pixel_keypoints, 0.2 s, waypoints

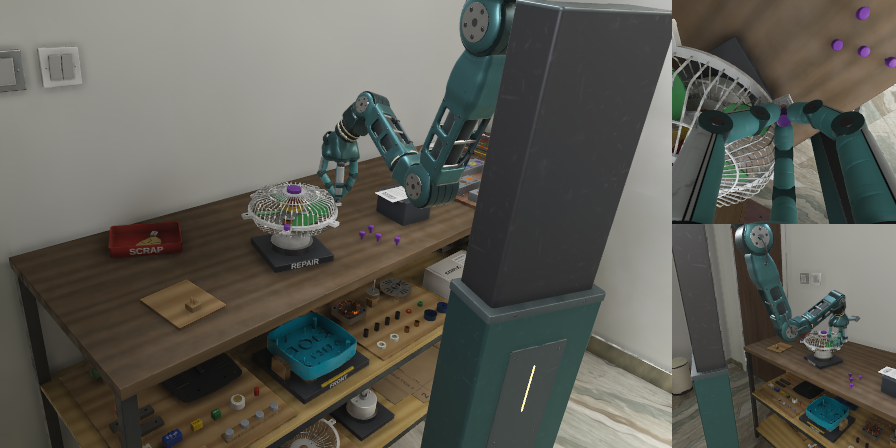R 3 -79 1435, -7 89 44, 88 26 -39, 9, tips 0 -13 152, 11 6 152, -11 6 152. Base. Camera 1530, 7 -90 -44

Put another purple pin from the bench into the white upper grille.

R504388502496454501503457503t500513493i483490489m516490489 B500500500
